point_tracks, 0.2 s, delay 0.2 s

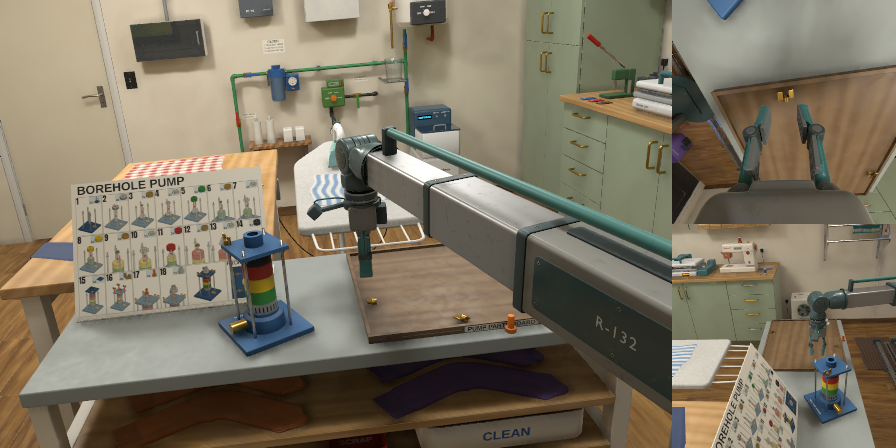R 59 83 1157, 8 93 35, 1 -35 94, 34. Camera 581, -8 -93 -35
0: (360.8, 207.7, 1.115)
1: (365.0, 270.0, 1.132)
2: (364.0, 258.8, 1.182)

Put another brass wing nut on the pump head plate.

0: (365.3, 212.5, 1.122)
1: (370.2, 274.3, 1.138)
2: (367.6, 263.0, 1.189)
